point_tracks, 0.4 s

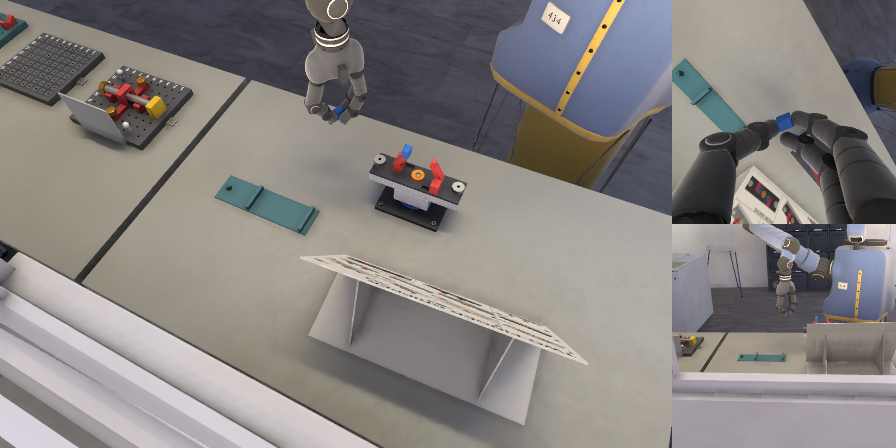R 6 -233 969, 7 50 87, 92 -36 14, 6, tips 0 -17 176, 15 18 179, -15 5 176. Base. Camera 1746, -6 -52 -85
0: (333.9, 66.0, 0.865)
1: (332.1, 113.4, 0.967)
2: (343.4, 109.3, 0.971)
3: (0.000, -0.017, 0.176)
4: (0.015, 0.018, 0.179)
5: (-0.015, 0.005, 0.176)
base: (0.000, 0.000, 0.000)

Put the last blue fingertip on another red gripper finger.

0: (383.4, 76.2, 0.811)
1: (378.4, 124.5, 0.913)
2: (387.0, 120.2, 0.917)
3: (0.000, -0.010, 0.173)
4: (0.015, 0.009, 0.175)
5: (-0.015, 0.005, 0.175)
